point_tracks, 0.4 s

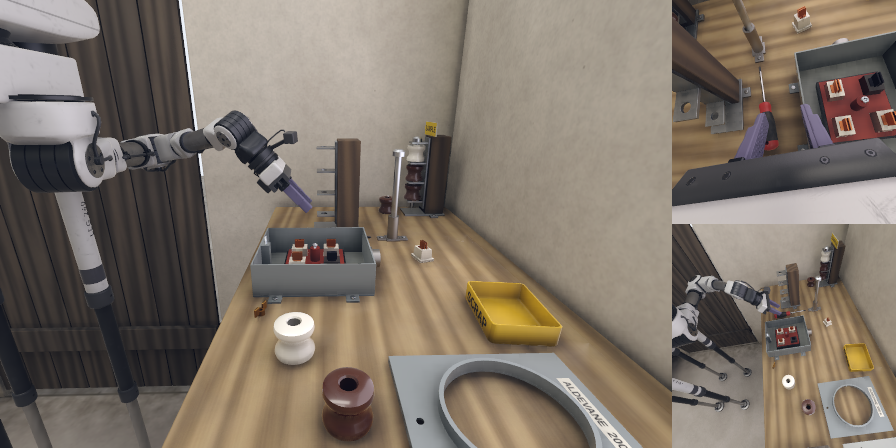R -71 -49 785, 66 68 30, 9 33 -94, 44. Base. Camera 330, 1 -94 -33
0: (267.8, 164.7, 0.749)
1: (304.7, 198.7, 0.815)
2: (304.8, 206.0, 0.754)
base: (0.000, 0.000, 0.000)

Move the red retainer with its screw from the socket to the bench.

0: (270.7, 173.2, 0.673)
1: (310.3, 211.8, 0.734)
2: (309.8, 220.3, 0.679)
